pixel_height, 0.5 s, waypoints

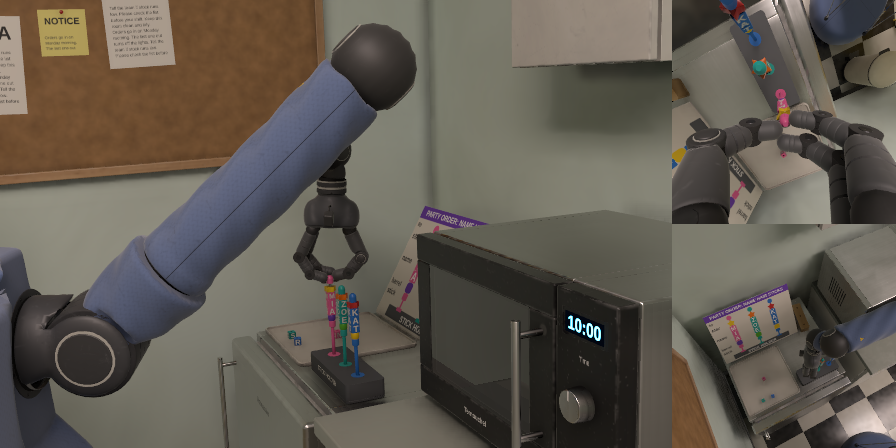R -29 401 1562, -6 100 2, -99 -6 13, 0, tips 0 -13 159, 15 15 161, -15 3 157. Base. Camera 597, -1 18 98, 100 5 0

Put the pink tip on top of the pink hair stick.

R330281190t500505497i500491495m500501500 B500500500
